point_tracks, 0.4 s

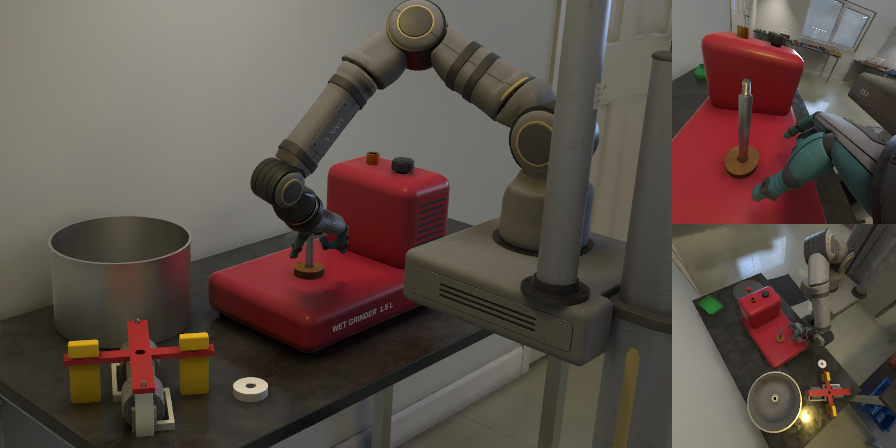R -27 45 1655, -19 66 73, 94 -8 33, 51, tips 13 -4 105, 13 82 105, 5 37 62. Base. Camera 731, 4 -94 -33
0: (332.5, 201.3, 1.568)
1: (298.5, 251.6, 1.644)
2: (338.7, 247.7, 1.667)
3: (0.013, -0.004, 0.105)
4: (0.013, 0.082, 0.105)
5: (0.005, 0.037, 0.062)
base: (0.000, 0.000, 0.000)

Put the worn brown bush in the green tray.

0: (325.6, 216.6, 1.606)
1: (299.1, 263.9, 1.686)
2: (325.5, 261.3, 1.701)
3: (0.013, 0.017, 0.105)
4: (0.013, 0.060, 0.106)
5: (0.005, 0.037, 0.060)
